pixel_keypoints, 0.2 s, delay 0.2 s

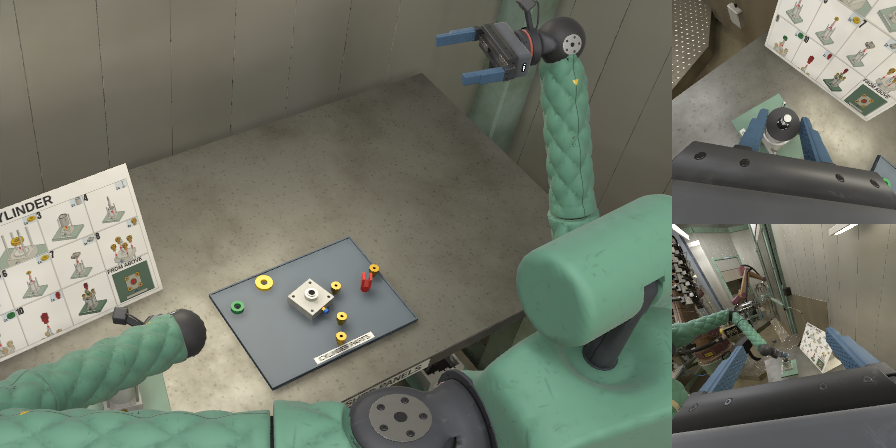R 210 -292 1645, -95 20 -24, -31 -68 66, 110. L -407 239 1744, -68 24 69, 45 -62 65, 44. Base. Camera 1656, 12 -68 -73

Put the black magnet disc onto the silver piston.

R678237500632285500603222500 L318697519293695516276725520 B500500500
